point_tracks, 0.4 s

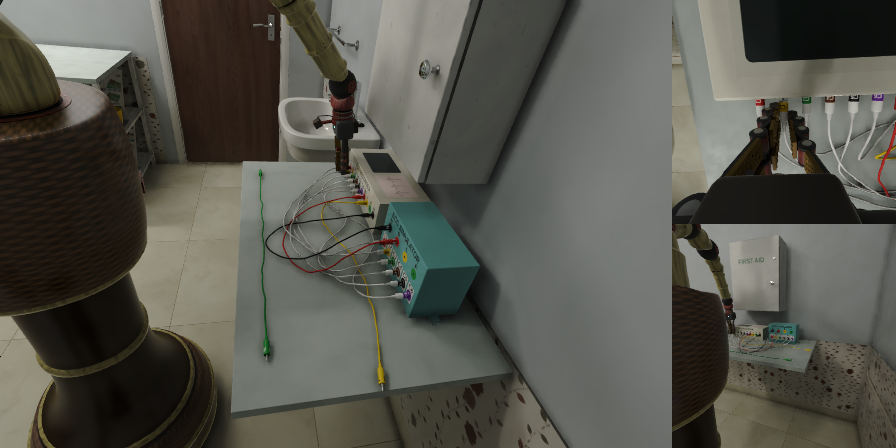R 24 -192 1161, 2 78 63, 19 61 -77, 11. Base. Camera 604, 11 -79 -60
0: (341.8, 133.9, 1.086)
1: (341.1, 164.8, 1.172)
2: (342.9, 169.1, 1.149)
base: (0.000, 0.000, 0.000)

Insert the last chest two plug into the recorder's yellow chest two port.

0: (344.8, 132.7, 1.087)
1: (344.7, 164.3, 1.170)
2: (345.9, 167.1, 1.155)
